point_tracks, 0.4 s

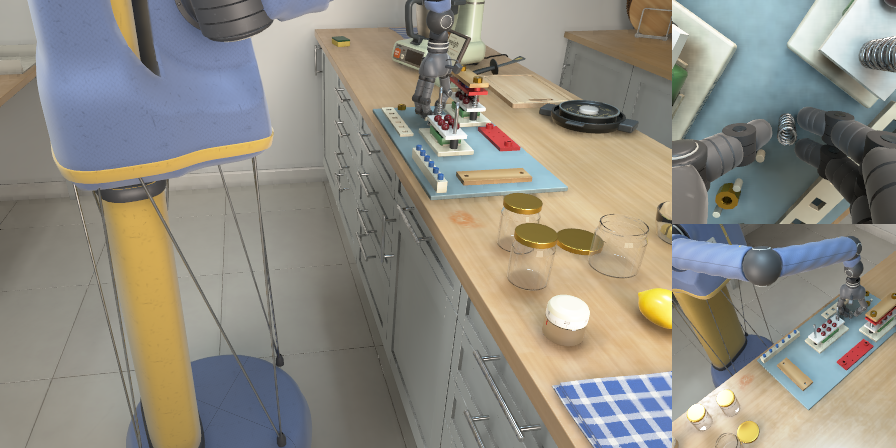R 290 -338 1730, 0 87 49, -76 32 -57, 21, tips 0 -22 177, 15 21 178, -15 21 178. Base. Camera 1518, 0 -87 -48
0: (434.8, 70.3, 1.672)
1: (435.9, 109.0, 1.741)
2: (427.0, 111.8, 1.718)
3: (0.000, -0.022, 0.177)
4: (0.015, 0.021, 0.178)
5: (-0.015, 0.021, 0.178)
base: (0.000, 0.000, 0.000)

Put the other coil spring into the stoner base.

0: (434.8, 70.9, 1.672)
1: (434.8, 109.8, 1.739)
2: (428.1, 111.9, 1.722)
3: (0.000, -0.016, 0.177)
4: (0.015, 0.016, 0.178)
5: (-0.015, 0.016, 0.178)
